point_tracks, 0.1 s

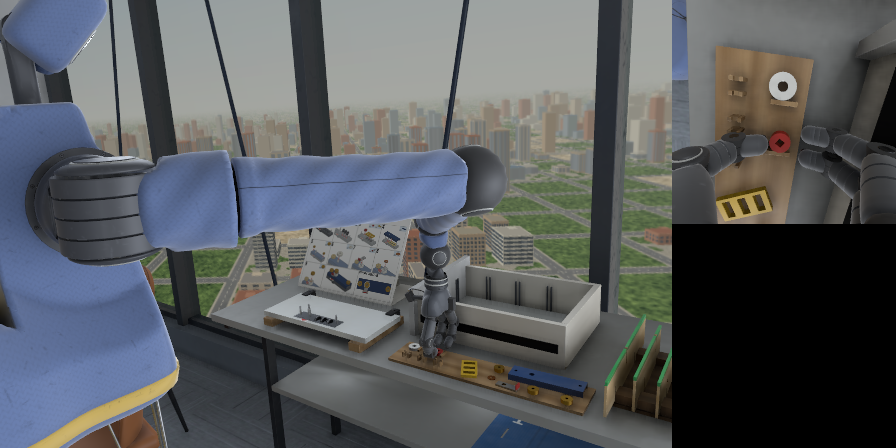R 269 332 1409, 7 97 23, 56 -23 80, 36, tips 0 -30 159, 15 29 160, -15 29 160. Base. Camera 684, -8 -97 -23
0: (435.9, 306.7, 1.381)
1: (432.8, 353.7, 1.387)
2: (441.5, 344.7, 1.432)
3: (0.000, -0.030, 0.159)
4: (0.015, 0.029, 0.160)
5: (-0.015, 0.029, 0.160)
base: (0.000, 0.000, 0.000)

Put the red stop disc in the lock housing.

0: (436.0, 306.7, 1.382)
1: (433.4, 353.2, 1.390)
2: (441.0, 345.4, 1.429)
3: (0.000, -0.024, 0.159)
4: (0.015, 0.024, 0.160)
5: (-0.015, 0.024, 0.160)
